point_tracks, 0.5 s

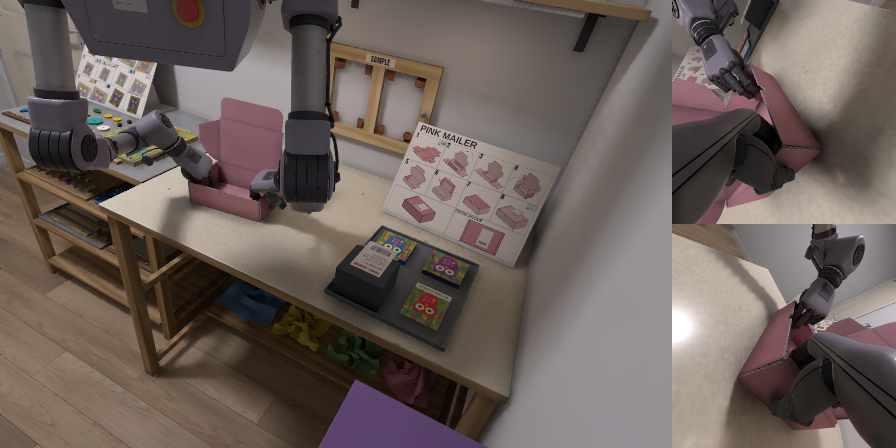R -209 -61 1176, -10 51 86, -90 -42 15, 23, tips 15 26 124, 22 64 126, 5 65 126, -12 41 55, -27 38 58. L -415 -112 1215, -15 51 85, -94 -33 3, 3, tips 13 -36 124, 21 -54 121, 5 -55 120, -12 -43 56, -28 -40 51. Base. Camera 676, 12 -82 -56
0: (261.6, 177.7, 1.073)
1: (270.6, 205.3, 1.173)
2: (257.8, 199.2, 1.179)
3: (0.015, 0.026, 0.124)
4: (0.022, 0.064, 0.126)
5: (0.005, 0.065, 0.126)
6: (-0.012, 0.041, 0.055)
7: (-0.027, 0.038, 0.058)
10: (192.8, 160.9, 1.113)
11: (195.2, 185.0, 1.215)
12: (202.4, 187.5, 1.214)
13: (0.013, -0.036, 0.124)
14: (0.021, -0.054, 0.121)
15: (0.005, -0.055, 0.120)
16: (-0.012, -0.043, 0.056)
17: (-0.028, -0.040, 0.051)
base: (0.000, 0.000, 0.000)

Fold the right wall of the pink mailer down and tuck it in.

0: (254.5, 181.3, 1.087)
1: (270.1, 210.5, 1.178)
2: (256.5, 206.6, 1.189)
3: (0.015, 0.027, 0.124)
4: (0.022, 0.068, 0.126)
5: (0.005, 0.067, 0.126)
6: (-0.012, 0.040, 0.070)
7: (-0.027, 0.038, 0.060)
10: (192.6, 162.9, 1.114)
11: (195.3, 187.2, 1.216)
12: (201.4, 189.4, 1.215)
13: (0.020, -0.069, 0.109)
14: (0.020, -0.044, 0.117)
15: (0.005, -0.045, 0.115)
16: (-0.012, -0.044, 0.057)
17: (-0.028, -0.040, 0.050)
